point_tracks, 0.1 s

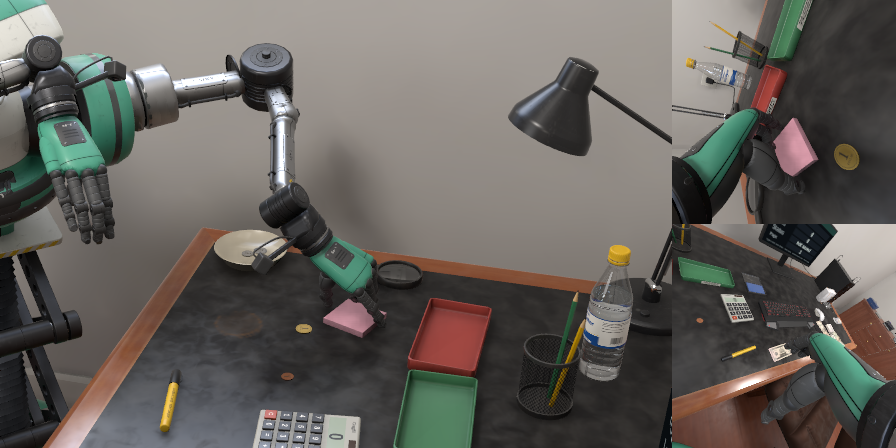R -344 -13 1552, -4 89 46, 55 40 -73, 96, tips 15 -12 123, 21 106 124, 4 106 125, -13 107 122, -28 104 102. L 30 144 1842, 16 69 71, -84 -28 47, 61, tips 15 5 124, 15 -98 125, 6 -43 74, -10 -40 66, -21 -39 60. Camera 986, 4 -89 -46
0: (82.2, 133.4, 1.497)
1: (71.9, 197.2, 1.595)
2: (103.9, 230.5, 1.510)
3: (0.015, -0.012, 0.123)
4: (0.021, 0.106, 0.124)
5: (0.004, 0.106, 0.125)
6: (-0.013, 0.107, 0.122)
7: (-0.028, 0.104, 0.102)
10: (341.7, 262.4, 1.757)
11: (332.6, 302.6, 1.861)
12: (374.3, 318.5, 1.823)
13: (0.015, 0.005, 0.124)
14: (0.015, -0.098, 0.125)
15: (0.006, -0.043, 0.074)
16: (-0.010, -0.040, 0.066)
17: (-0.021, -0.039, 0.060)

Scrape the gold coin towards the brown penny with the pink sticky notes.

0: (82.1, 133.4, 1.497)
1: (71.9, 197.2, 1.595)
2: (103.8, 230.5, 1.510)
10: (341.7, 264.3, 1.759)
11: (332.7, 304.5, 1.863)
12: (374.2, 320.3, 1.825)
13: (0.014, 0.005, 0.125)
14: (0.015, -0.099, 0.125)
15: (0.006, -0.044, 0.074)
17: (-0.021, -0.040, 0.059)
